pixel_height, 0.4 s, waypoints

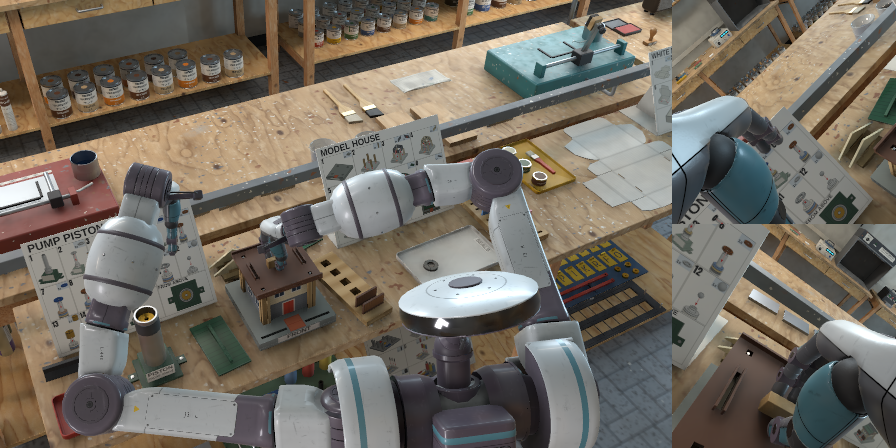R -121 1280 1322, -1 100 8, -43 -7 90, 23, tips 21 36 153, 34 79 154, 9 80 154. L -362 1145 1282, 0 100 0, 16 0 -99, 119, tips 22 14 152, 30 -130 154, 6 -130 154. Camera 1449, 2 66 75, 100 -3 0

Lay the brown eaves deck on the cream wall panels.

R275256176500500500495t500503500i500497500m500497500 L171227304
